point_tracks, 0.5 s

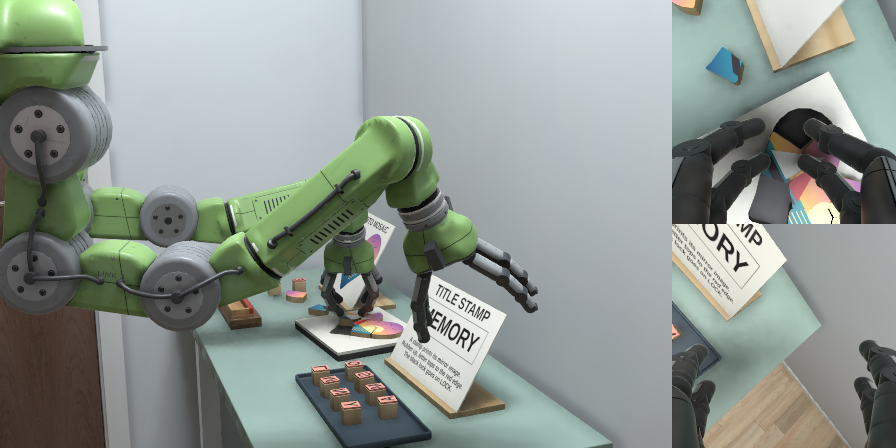R 183 114 1122, 45 81 37, 87 -31 -39, 126, tips 18 -74 147, 18 74 147, -18 74 147, -18 -74 147. L 29 152 1634, 4 83 56, 100 0 -8, 33, tips 18 24 147, 18 -24 147, -18 -20 148, -18 21 148. Base. Camera 1337, -2 -98 -21
0: (436.5, 236.3, 1.078)
1: (423.5, 324.7, 1.150)
2: (527.3, 294.4, 1.094)
3: (0.018, -0.074, 0.147)
4: (0.018, 0.074, 0.147)
5: (-0.018, 0.074, 0.147)
6: (-0.018, -0.074, 0.147)
10: (348.0, 251.4, 1.568)
11: (363.9, 302.5, 1.632)
12: (336.4, 302.2, 1.637)
13: (0.018, 0.024, 0.147)
14: (0.018, -0.024, 0.147)
15: (-0.018, -0.020, 0.148)
16: (-0.018, 0.021, 0.148)
base: (0.000, 0.000, 0.000)

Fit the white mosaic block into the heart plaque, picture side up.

0: (436.6, 236.4, 1.078)
1: (423.6, 324.8, 1.151)
2: (527.4, 294.4, 1.094)
10: (347.9, 251.4, 1.568)
11: (363.9, 302.5, 1.632)
12: (336.3, 302.2, 1.637)
14: (0.018, -0.025, 0.147)
15: (-0.018, -0.031, 0.148)
16: (-0.018, 0.026, 0.148)
